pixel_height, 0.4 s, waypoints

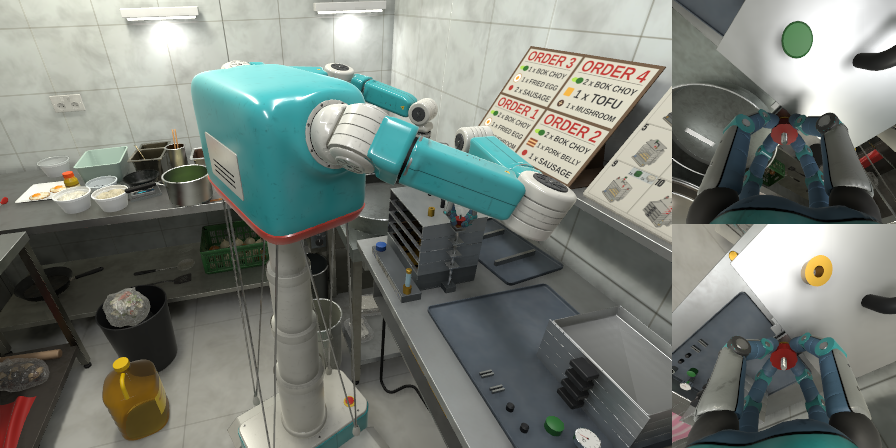R 314 509 852, 0 100 0, 92 0 39, 20, tips 0 -17 122, 17 0 122, 0 16 123, -17 0 122. L 248 507 1114, 0 100 0, 23 0 -97, 19, tips 0 16 122, 16 0 122, 0 -16 122, -16 0 123. Base. Camera 746, -1 52 86, 100 2 0

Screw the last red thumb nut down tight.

R459218239501560500485t500526483i465500473m500463470r534500472 L415177240499560499485t500469476i461501464m500540464r542501463 B500500500
